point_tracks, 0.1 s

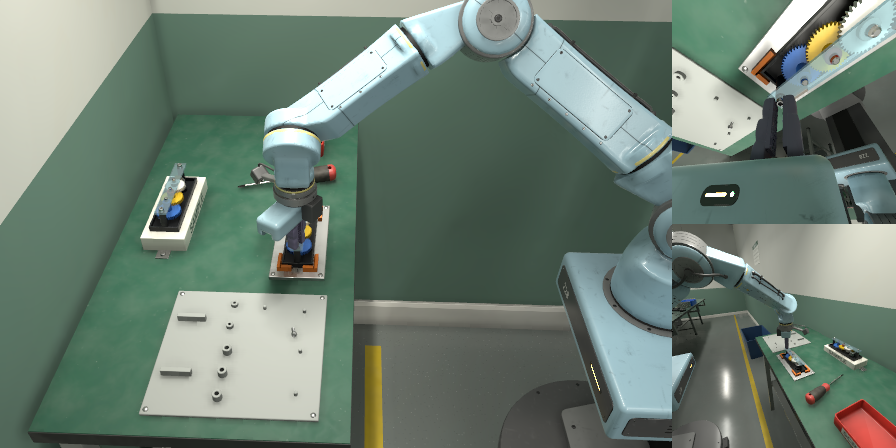R -65 23 1023, 0 77 64, 54 -54 65, 8. Base. Camera 741, 0 -76 -65
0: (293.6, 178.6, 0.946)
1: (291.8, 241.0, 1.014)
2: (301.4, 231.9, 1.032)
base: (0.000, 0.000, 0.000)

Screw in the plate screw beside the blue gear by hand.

0: (294.9, 180.4, 0.945)
1: (292.6, 239.8, 1.019)
2: (303.0, 235.7, 1.027)
